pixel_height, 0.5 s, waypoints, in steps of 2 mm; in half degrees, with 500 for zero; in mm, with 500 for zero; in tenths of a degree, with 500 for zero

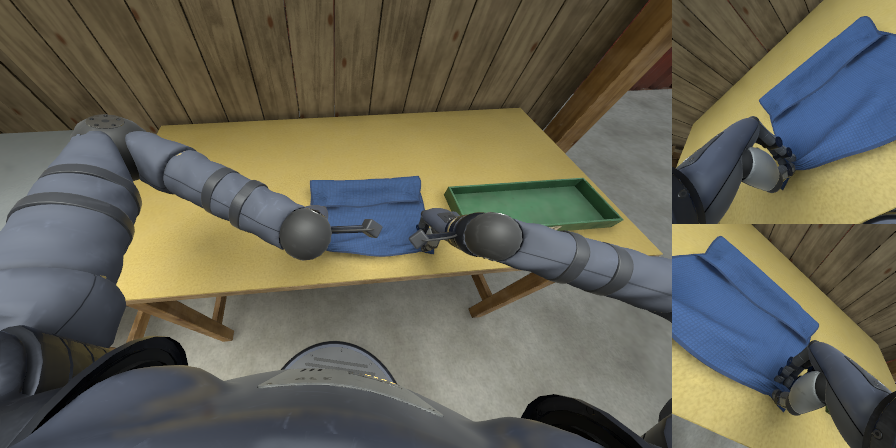R 213 498 289, 0 100 1, -8 -1 100, 8, tips 14 31 125, 21 53 126, 4 56 125, -13 53 122, -28 58 109. L -36 477 281, 0 100 0, 8 0 -100, 0, tips 15 -35 123, 24 -46 124, 6 -45 124, -10 -43 56, -22 -42 51. Base. Camera 1314, 0 83 56, 100 0 0

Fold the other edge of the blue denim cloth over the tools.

R421240406500500500492t501513497i500491497m500492500r500494500l500492500 L320238418t504467484i493517491m497515490r500500500l500500500 B500500500
